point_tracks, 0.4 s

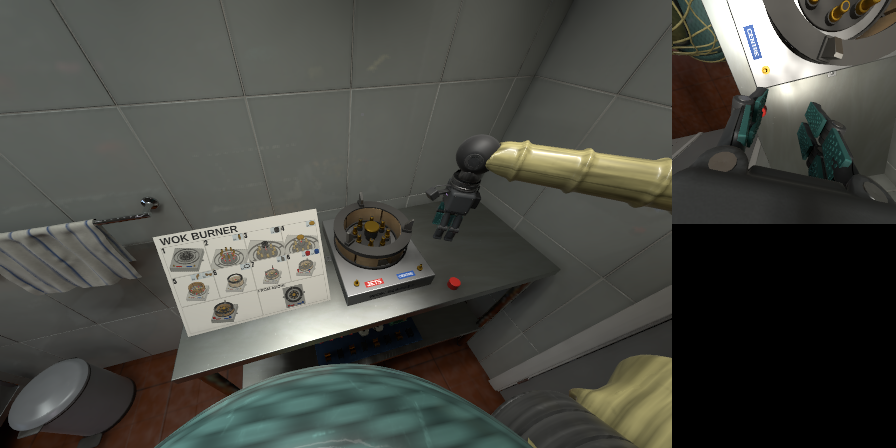R 318 10 666, 0 72 70, 26 -67 69, 51. Base. Camera 680, 0 -72 -69
0: (457.8, 193.7, 0.583)
1: (443.0, 234.9, 0.642)
2: (441.3, 218.5, 0.691)
base: (0.000, 0.000, 0.000)

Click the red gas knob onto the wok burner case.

0: (481.7, 224.6, 0.589)
1: (465.4, 262.8, 0.647)
2: (462.0, 244.6, 0.696)
